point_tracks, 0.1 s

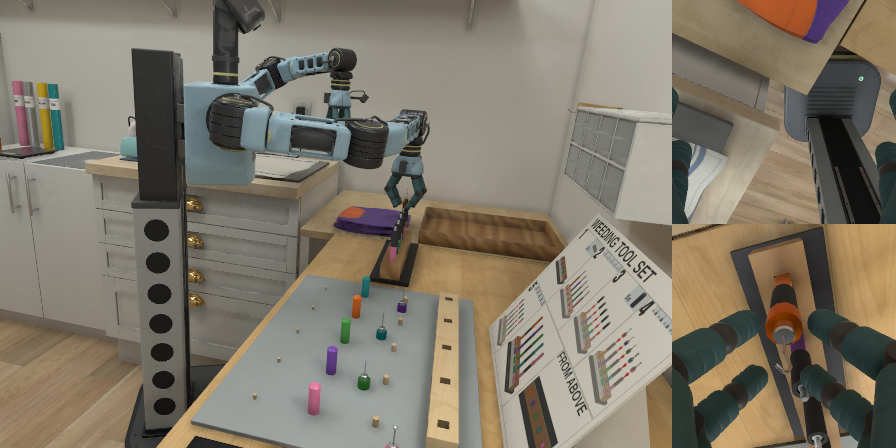R 191 -60 1326, -6 95 29, 89 19 -43, 25, tips 19 -20 131, 19 21 131, -19 18 130, -19 -18 131. L 4 -285 1493, -7 95 29, 21 30 -93, 112, tips 19 66 131, 19 -66 131, -19 -66 131, -19 66 131. Base. Camera 466, 6 -95 -29
0: (407.7, 159.1, 1.291)
1: (395.6, 200.3, 1.335)
2: (410.8, 203.0, 1.316)
3: (0.019, -0.020, 0.131)
4: (0.019, 0.021, 0.131)
5: (-0.019, 0.018, 0.130)
6: (-0.019, -0.018, 0.131)
10: (339.0, 93.4, 1.458)
11: (340.9, 135.4, 1.432)
12: (332.2, 130.3, 1.554)
13: (0.019, 0.066, 0.131)
14: (0.019, -0.066, 0.131)
15: (-0.019, -0.066, 0.131)
16: (-0.019, 0.066, 0.131)
base: (0.000, 0.000, 0.000)

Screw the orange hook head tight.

0: (412.2, 159.4, 1.289)
1: (399.9, 202.0, 1.319)
2: (415.1, 202.0, 1.329)
3: (0.019, -0.021, 0.131)
5: (-0.019, 0.020, 0.131)
6: (-0.019, -0.020, 0.131)
